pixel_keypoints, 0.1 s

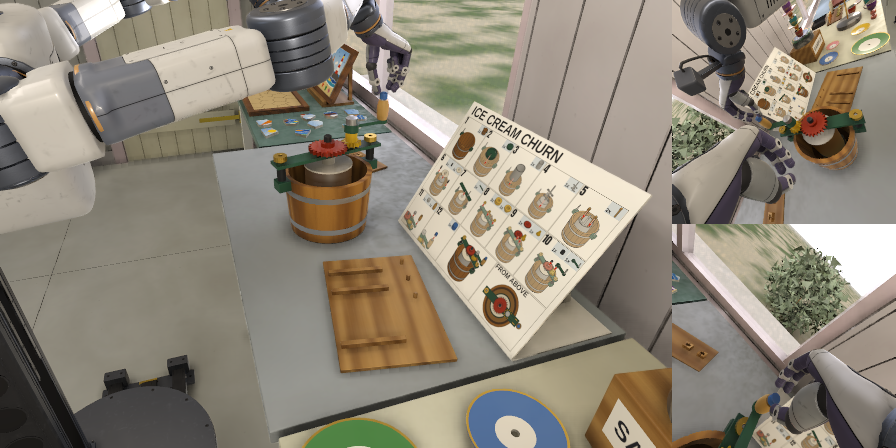R 106 -298 975, 3 83 55, 84 -31 43, 22, tips 15 28 125, 24 65 125, 6 65 125, -10 41 61, -22 41 55. L -99 -339 1018, 0 84 54, -86 -27 42, 5, tips 15 -37 124, 24 -57 125, 6 -57 125, -10 -40 66, -22 -39 59. Base. Camera 1341, 0 -85 -53

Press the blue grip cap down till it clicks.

R549195494541287496554283493t500500500i500501500m500500500r500500502l500500501 L434212455433299459445302456t500502500i500500500m500500500r500500501l500500499 B500500500
